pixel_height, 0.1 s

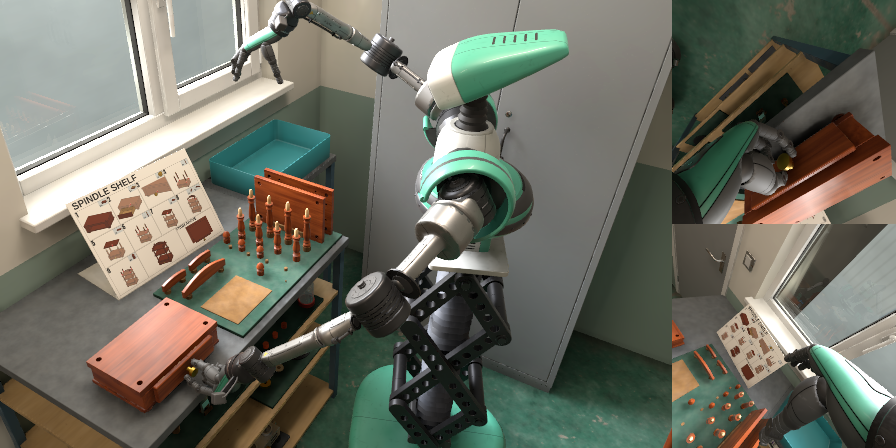R -188 542 1450, 0 100 0, -99 0 14, 96, tips 15 -12 123, 21 106 124, 4 106 125, -13 107 122, -28 104 102. L -306 1063 913, -86 7 51, -6 -100 3, 2, tips 1 -35 123, 30 -59 125, 7 -45 69, -10 -42 62, -22 -41 55. Base. Camera 1112, 2 57 82, 100 -3 0

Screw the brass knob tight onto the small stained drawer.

R257077570 L192369049500500500510t510507500i490493500m500500500r500500500l500500500 B500500500
